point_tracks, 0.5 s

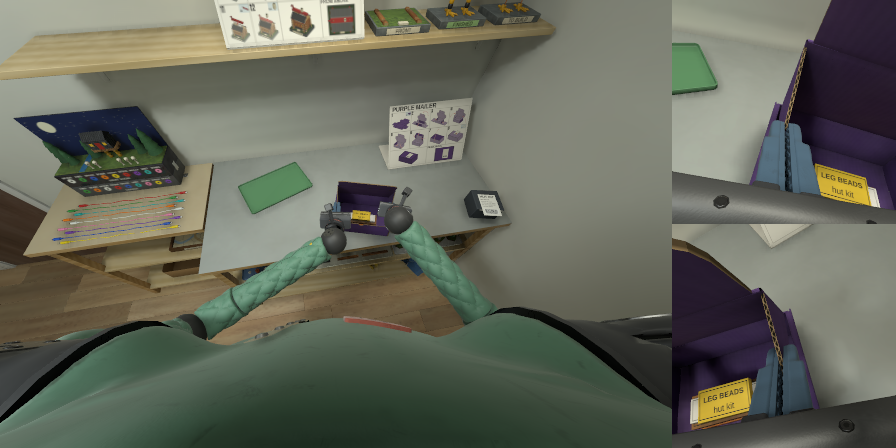R 222 -74 896, 13 -30 94, 98 19 -7, 2. L 4 -74 898, 6 -63 78, 100 3 -6, 2. Base. Camera 888, 0 -51 -86
0: (394.1, 212.1, 0.782)
1: (387.7, 203.9, 0.897)
2: (393.2, 204.9, 0.895)
10: (334.1, 223.4, 0.805)
11: (338.8, 204.7, 0.898)
12: (333.3, 204.6, 0.899)
base: (0.000, 0.000, 0.000)

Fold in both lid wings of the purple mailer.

0: (391.2, 229.1, 0.813)
1: (386.6, 212.0, 0.913)
2: (391.5, 212.7, 0.912)
10: (332.3, 238.1, 0.853)
11: (337.5, 213.7, 0.923)
12: (332.7, 213.4, 0.924)
